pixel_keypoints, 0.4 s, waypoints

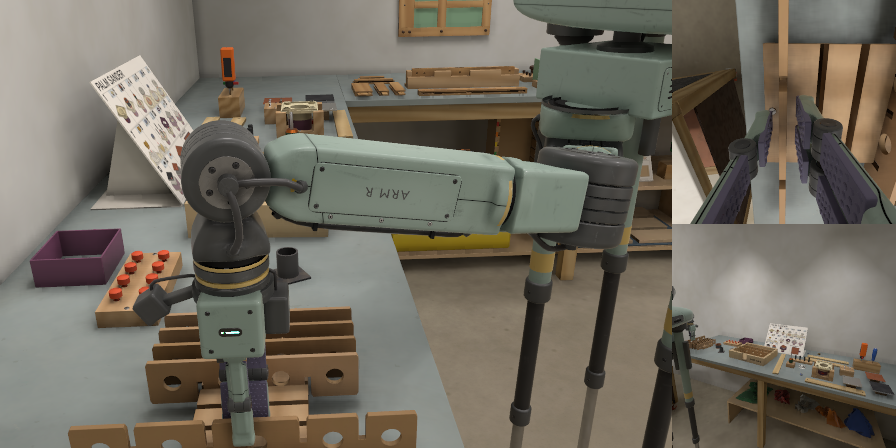R -87 184 586, 1 93 38, -6 -38 92, 19. Base. Camera 455, -1 -93 -38

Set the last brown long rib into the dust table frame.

R399623500407798516410777486 B500500500
